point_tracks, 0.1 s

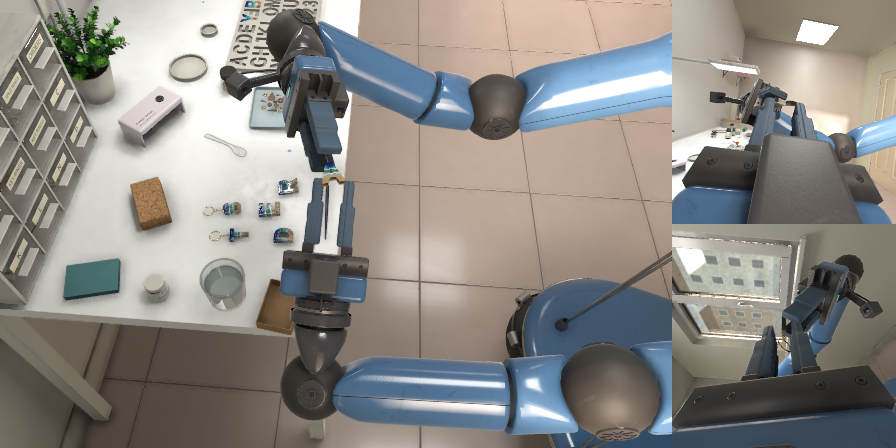R -13 -83 678, 21 79 -58, -25 61 75, 20. L -3 -38 664, 10 -99 2, 99 10 -1, 24. Camera 798, 1 -57 -82
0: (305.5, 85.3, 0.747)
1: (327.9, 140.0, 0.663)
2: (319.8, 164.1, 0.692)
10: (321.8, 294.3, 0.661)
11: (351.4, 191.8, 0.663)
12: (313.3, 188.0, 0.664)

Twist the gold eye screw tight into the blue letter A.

0: (306.1, 86.0, 0.748)
1: (326.4, 146.9, 0.671)
2: (322.4, 158.9, 0.686)
10: (321.9, 294.4, 0.661)
11: (341.3, 190.9, 0.663)
12: (323.6, 189.1, 0.664)
